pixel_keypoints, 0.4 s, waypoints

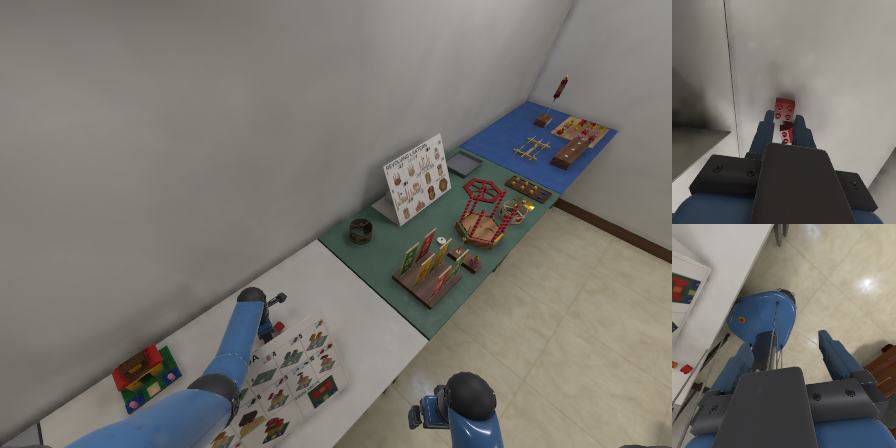R 221 438 649, 0 68 73, 100 2 -2, 94. L -236 365 982, 0 68 73, -53 -62 57, 28. Base. Camera 1025, 0 -68 -73

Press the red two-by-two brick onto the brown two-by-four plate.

R613776499 L422637501426652501432670501 B500500500
